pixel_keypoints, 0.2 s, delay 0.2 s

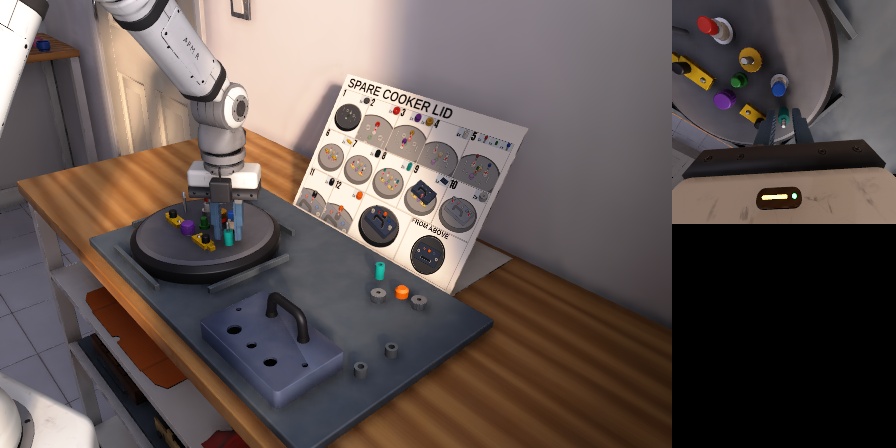R -184 13 964, -4 87 49, 100 4 0, 23. Base. Camera 557, 3 -87 -48

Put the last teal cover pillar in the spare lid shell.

R391388481 B500500500
